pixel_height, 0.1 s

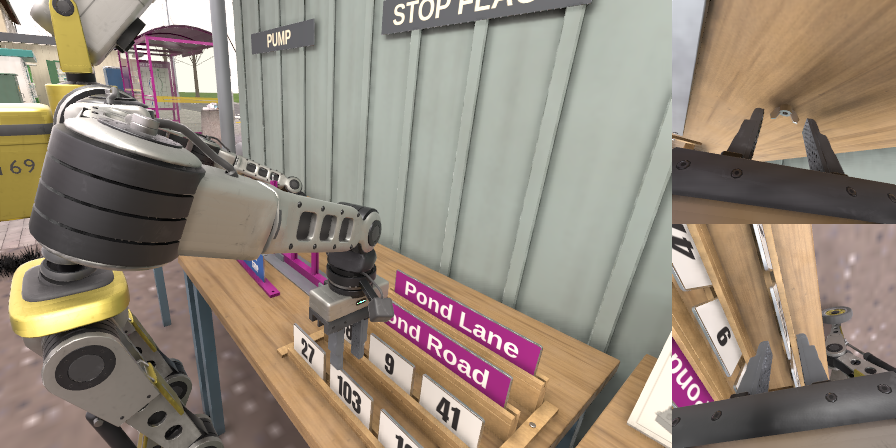R 27 376 439, 0 100 0, -80 0 -60, 30. L -33 466 1075, 52 81 -27, 46 1 89, 46. Base. Camera 493, 1 35 94, 100 -3 0

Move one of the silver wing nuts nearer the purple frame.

R346353117 L321244019500500500500
